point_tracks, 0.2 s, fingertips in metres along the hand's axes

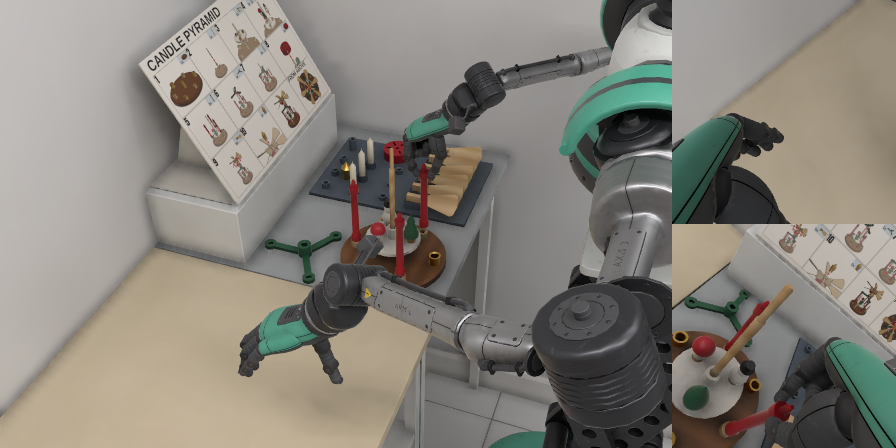R 166 -100 1551, 6 78 62, -92 -21 34, 6, tips 15 32 124, 16 60 126, 7 45 63, -10 43 56, -22 42 51. L -55 196 1121, 6 78 62, 93 17 -31, 96, tips 15 12 123, 21 -106 124, 4 -106 125, -13 -107 122, -28 -104 102. Base. Camera 1075, -6 -78 -62
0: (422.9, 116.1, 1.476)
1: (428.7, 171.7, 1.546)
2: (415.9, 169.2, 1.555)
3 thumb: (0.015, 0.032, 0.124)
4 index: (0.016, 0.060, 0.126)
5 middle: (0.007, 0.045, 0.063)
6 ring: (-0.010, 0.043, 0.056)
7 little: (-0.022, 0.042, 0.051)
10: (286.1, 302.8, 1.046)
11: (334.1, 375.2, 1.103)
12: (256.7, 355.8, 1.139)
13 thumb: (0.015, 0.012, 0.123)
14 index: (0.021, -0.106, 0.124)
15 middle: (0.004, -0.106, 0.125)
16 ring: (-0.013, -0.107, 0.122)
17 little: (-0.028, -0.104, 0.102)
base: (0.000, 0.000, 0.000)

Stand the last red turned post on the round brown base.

0: (421.5, 116.1, 1.479)
1: (425.9, 171.3, 1.550)
2: (415.9, 169.3, 1.557)
3 thumb: (0.016, 0.042, 0.121)
4 index: (0.018, 0.050, 0.122)
7 little: (-0.021, 0.041, 0.052)
10: (286.1, 302.7, 1.046)
11: (334.2, 375.0, 1.103)
12: (256.7, 355.7, 1.139)
